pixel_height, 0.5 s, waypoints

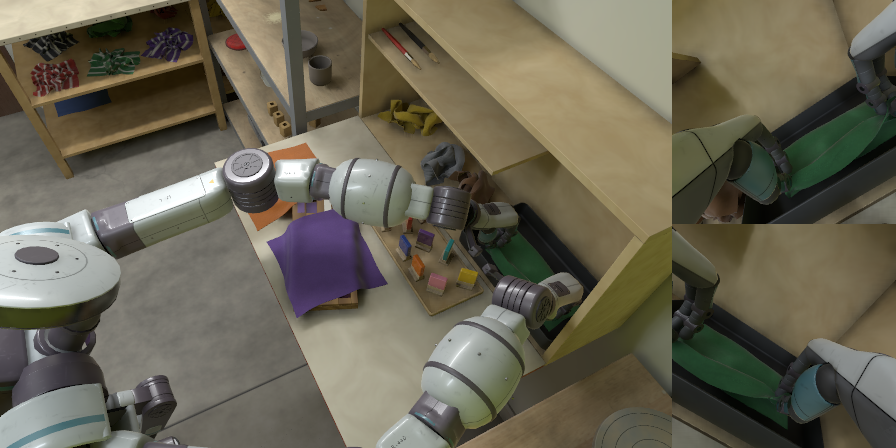R 475 1041 553, 20 98 9, 88 -22 42, 0, tips 20 51 153, 30 67 155, 6 65 154. L 388 1043 739, 19 98 9, -88 21 -42, 0, tips 21 -50 152, 30 -69 154, 6 -70 153. Base. Camera 1088, 0 80 61, 100 0 0

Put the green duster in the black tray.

R550307049498500503510t503492500i500505499m500507500 L495240047499499504518t500510501i500493501m500494501 B500500500
